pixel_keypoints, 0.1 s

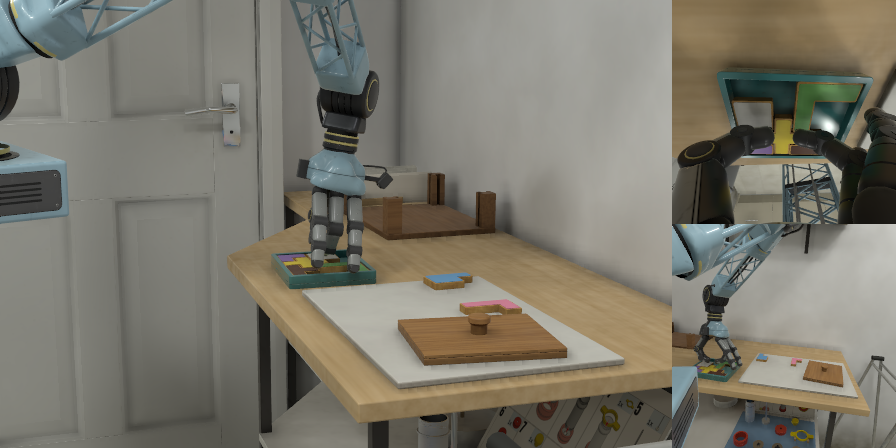R -25 47 1826, -17 98 12, 22 16 -96, 22, tips 0 -24 158, 30 109 168, 0 21 160, -30 108 169. Camera 438, -1 -98 -19

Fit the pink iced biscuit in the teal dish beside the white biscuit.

R499407485489508489495516486t500500500i500508495m500502500r500507495
